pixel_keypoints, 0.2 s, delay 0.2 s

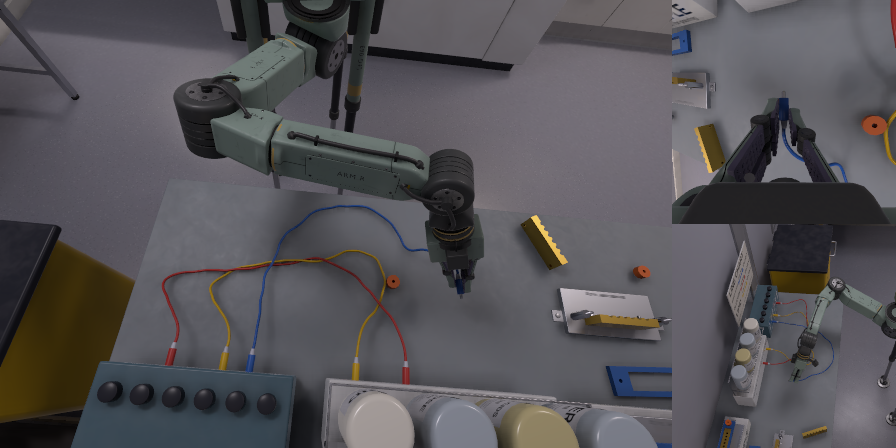R 231 103 627, 32 65 69, -94 13 30, 11. Base. Camera 697, 7 -41 -91

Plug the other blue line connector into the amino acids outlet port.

R619601481622662474611660470 B500500500
